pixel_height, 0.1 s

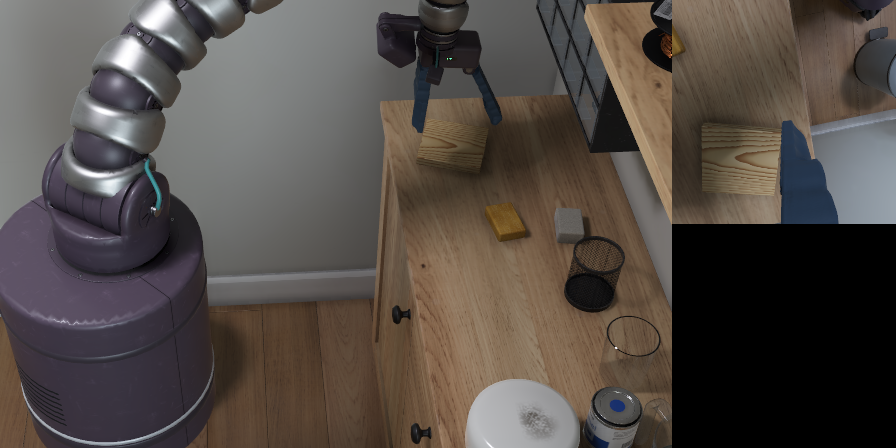R 176 1240 1531, -6 100 3, -100 -6 -6, 116. Camera 1382, 1 70 72, 100 -2 0

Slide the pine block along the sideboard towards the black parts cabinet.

done
